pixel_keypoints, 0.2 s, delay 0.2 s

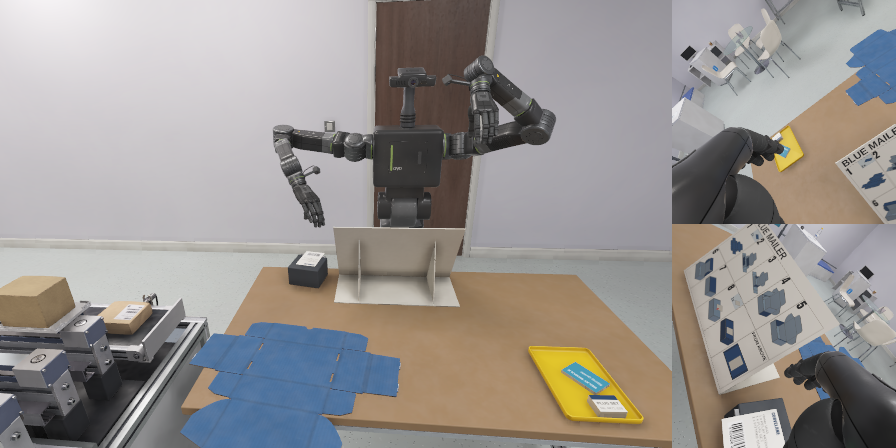R -86 -16 1406, 8 95 30, 57 21 -80, 96, tips 15 -12 123, 21 106 124, 4 106 125, -13 107 122, -28 104 102. L 442 -277 1175, 3 93 38, 9 -38 92, 96, tips 15 12 123, 21 -106 124, 4 -106 125, -13 -107 122, -28 -104 102. Base. Camera 727, -3 -93 -37

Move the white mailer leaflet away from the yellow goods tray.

R474446500t500500500i500500500r500500500l500500500 L617350496610401491615414512t500483501i500518501m500517500r500518500l501512506 B500500500
